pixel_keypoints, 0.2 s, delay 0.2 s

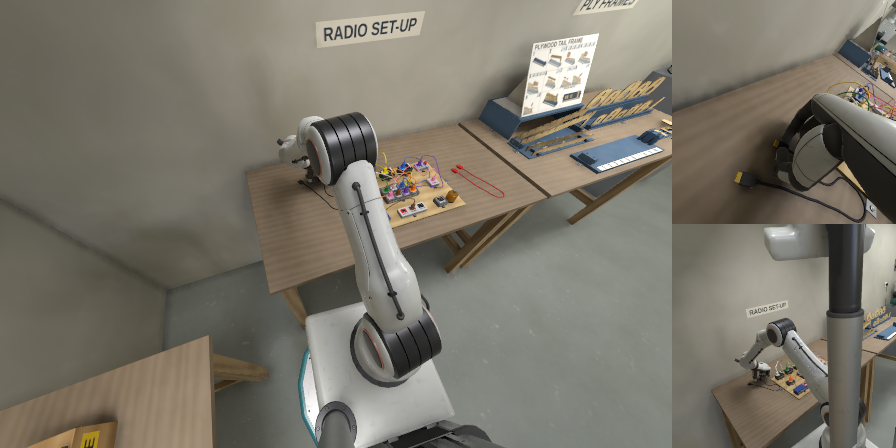R -78 -203 1023, -11 47 88, 76 -52 38, 2, tips 25 50 154, 25 83 157, 9 63 91, -14 61 81, -31 59 73. Base. Camera 714, 0 -58 -81

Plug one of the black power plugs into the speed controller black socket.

R483404500479435497485430502t500496500i500504500m500500500r500500500l501500500 B500500500
